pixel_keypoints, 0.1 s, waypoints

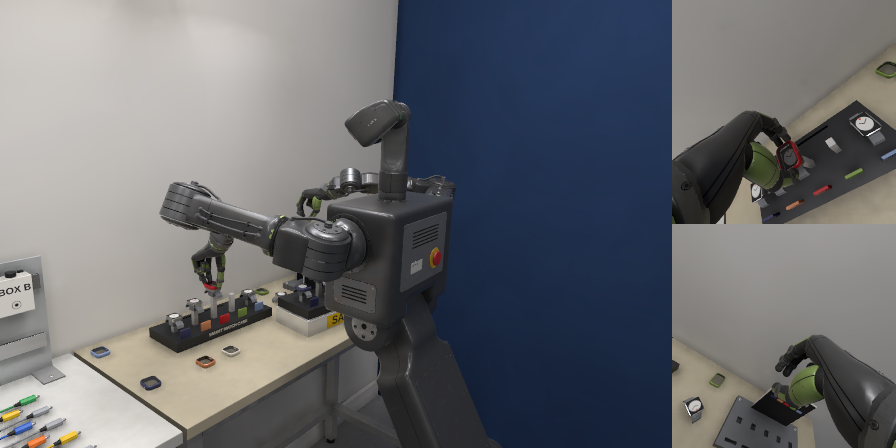R -104 -24 1689, -33 84 43, -73 -51 45, 16, tips 15 31 125, 24 62 125, 6 62 125, -10 40 66, -22 39 59. L -363 171 1466, -2 97 22, 75 17 -64, 40, tips 14 -17 124, 24 -73 125, 6 -73 125, -10 -43 56, -22 -42 51. Base. Camera 657, 3 -97 -23

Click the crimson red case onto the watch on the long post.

R480442500473493499464483501t500500500i501500500m500500500r500500500l500500500 L376527500382589504373583497t502485497i499508498m500507498r500500500l500500500 B500501500
